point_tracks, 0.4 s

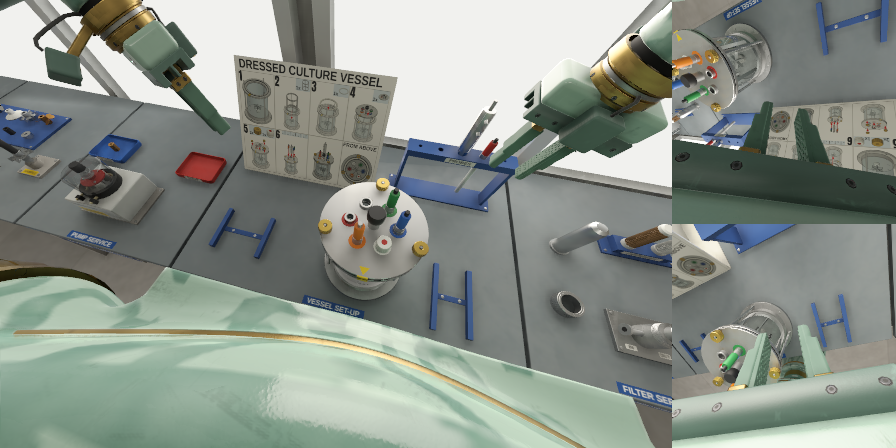R 263 -90 336, -17 38 91, 91 43 -1, 32. L -191 -162 359, 40 53 75, -63 -43 64, 26. Base. Head 15 62. Camera 1384, 0 -48 -88
0: (615.3, 88.9, 0.226)
1: (494.7, 155.5, 0.336)
2: (526.6, 170.2, 0.335)
10: (135.7, 35.8, 0.269)
11: (211.7, 120.2, 0.374)
12: (220.1, 124.2, 0.344)
base: (0.000, 0.000, 0.000)
head: (0.255, 1.075)

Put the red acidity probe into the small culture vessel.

0: (627.9, 60.7, 0.252)
1: (514.0, 127.8, 0.366)
2: (539.4, 150.4, 0.354)
10: (135.8, 36.0, 0.269)
11: (211.6, 120.3, 0.374)
12: (220.0, 124.4, 0.344)
head: (0.254, 1.074)
